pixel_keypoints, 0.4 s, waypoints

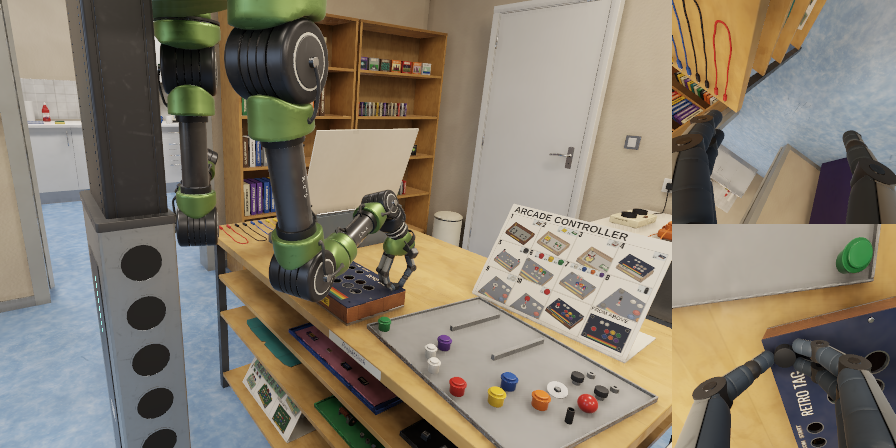R 164 163 1173, -5 96 28, -90 8 -43, 19, tips 0 -19 144, 12 18 146, -12 17 146. L -501 -23 1463, -20 64 74, -51 58 -63, 126, tips 0 75 145, 12 -74 147, -12 -74 147. Base. Camera 1366, 4 -96 -29

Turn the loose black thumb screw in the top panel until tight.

R562525499561586497555587504t500520491i500483494m500484494 L352452500 B500500500
